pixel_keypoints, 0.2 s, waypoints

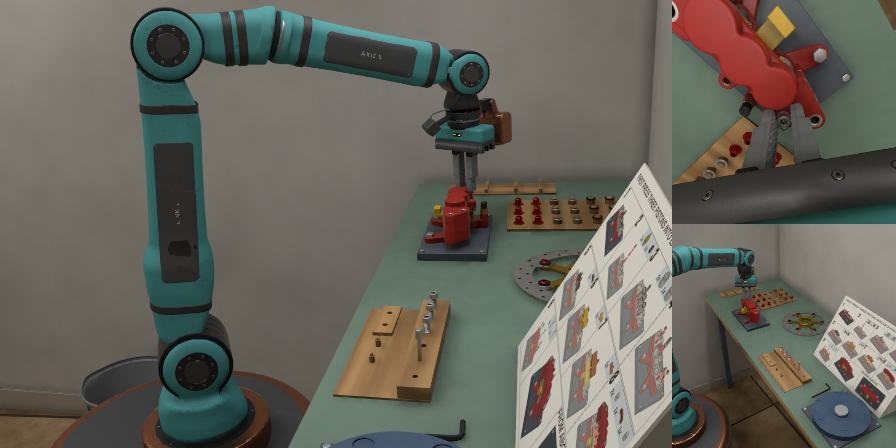R 262 -80 1419, 9 94 32, -71 -16 68, 15. Camera 505, -9 -94 -32

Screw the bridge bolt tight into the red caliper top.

R631351501638439503627437500
